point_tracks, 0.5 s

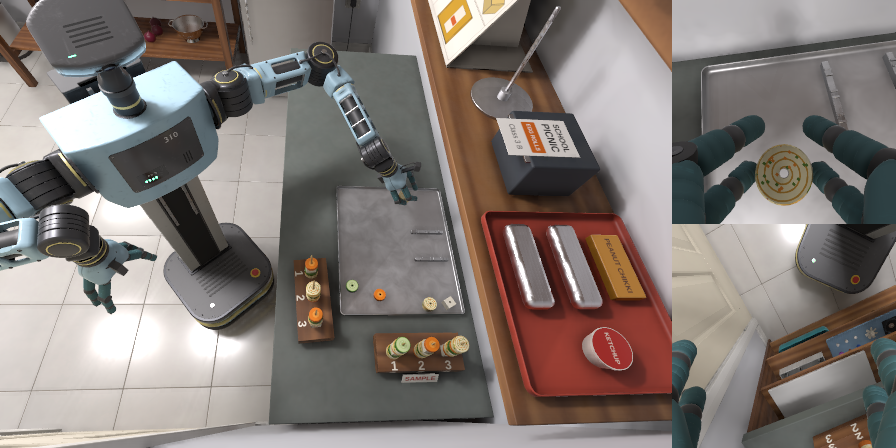R -460 118 755, -9 48 87, 41 -78 47, 112, tips 19 -66 131, 19 66 131, -19 66 131, -19 -66 131. L 237 -97 1123, 57 48 66, -15 86 -49, 24, tips 19 20 130, 19 -20 131, -19 -26 131, -19 26 132. Base. Camera 1027, 8 -48 -87
0: (95.6, 255.2, 0.650)
1: (102.1, 304.1, 0.724)
2: (144.2, 252.3, 0.786)
3: (0.019, -0.066, 0.131)
4: (0.019, 0.066, 0.131)
5: (-0.019, 0.066, 0.131)
6: (-0.019, -0.066, 0.131)
10: (390.9, 171.6, 1.043)
11: (407.9, 198.6, 1.112)
12: (408.5, 187.5, 1.134)
13: (0.019, 0.020, 0.130)
14: (0.019, -0.020, 0.131)
15: (-0.019, -0.026, 0.131)
16: (-0.019, 0.026, 0.132)
base: (0.000, 0.000, 0.000)

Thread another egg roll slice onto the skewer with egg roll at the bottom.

0: (95.6, 255.5, 0.650)
1: (102.1, 304.3, 0.724)
2: (144.2, 252.6, 0.786)
10: (358.0, 182.4, 0.961)
11: (377.8, 211.9, 1.028)
12: (379.8, 199.3, 1.051)
13: (0.019, 0.021, 0.131)
14: (0.019, -0.021, 0.131)
15: (-0.019, -0.016, 0.130)
16: (-0.019, 0.015, 0.130)
